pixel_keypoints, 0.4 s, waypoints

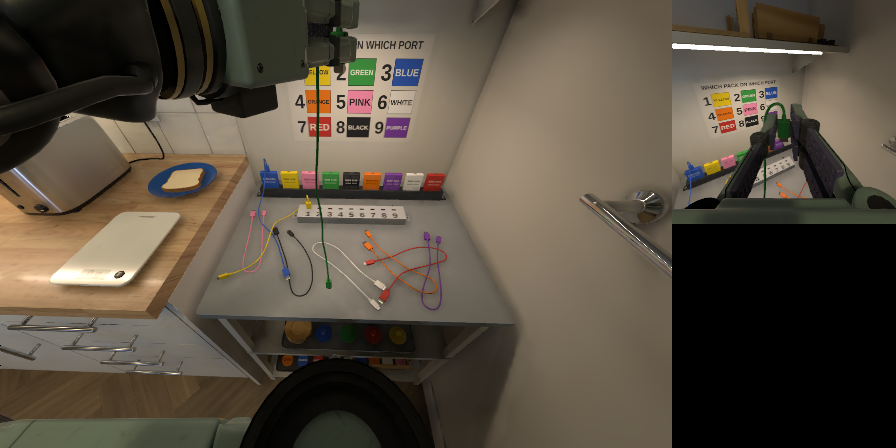R -4 -183 213, 51 -54 67, 86 34 -38, 16. Base. Head 1 45. Camera 529, 0 -71 -70

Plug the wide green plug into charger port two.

R390203500486212486504214514 B500500500 E499500
